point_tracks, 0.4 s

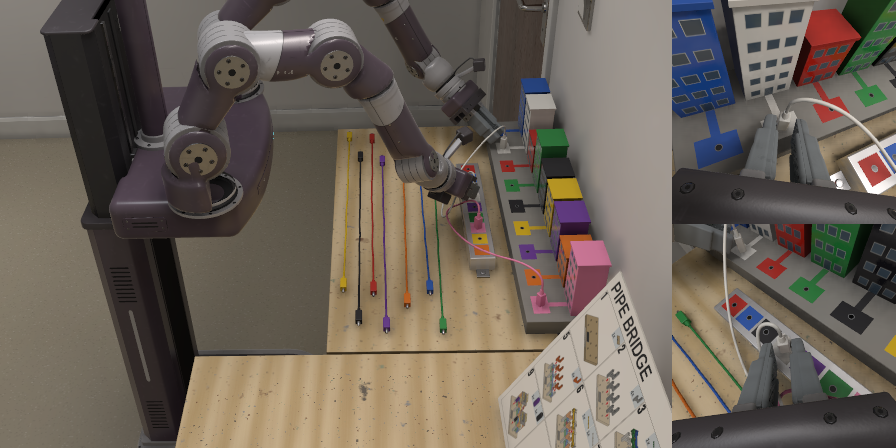R 261 -70 1696, 53 16 83, 75 37 -55, 18. L 347 -197 1860, 70 71 3, -52 54 -66, 18. Base. Camera 1049, -5 -79 -61
0: (440.5, 175.0, 1.596)
1: (458.3, 184.5, 1.707)
2: (474.2, 191.0, 1.686)
10: (455.1, 93.5, 1.857)
11: (490.1, 136.8, 1.848)
12: (496.9, 128.7, 1.873)
base: (0.000, 0.000, 0.000)

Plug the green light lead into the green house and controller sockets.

0: (431.6, 159.8, 1.558)
1: (451.8, 176.8, 1.665)
2: (468.2, 181.1, 1.642)
10: (443.8, 71.4, 1.828)
11: (478.4, 116.0, 1.833)
12: (485.7, 106.1, 1.855)
